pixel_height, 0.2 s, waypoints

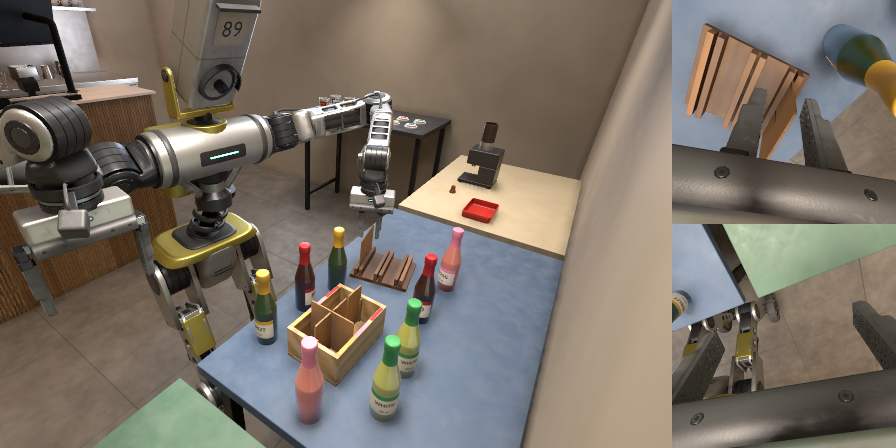R -304 322 390, 0 100 0, -68 0 -73, 110. L 107 493 837, 0 100 0, -99 0 16, 30. Base. Camera 663, 2 49 87, 100 -4 0

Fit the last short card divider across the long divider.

R101282341 L369225165501518499500 B500500500
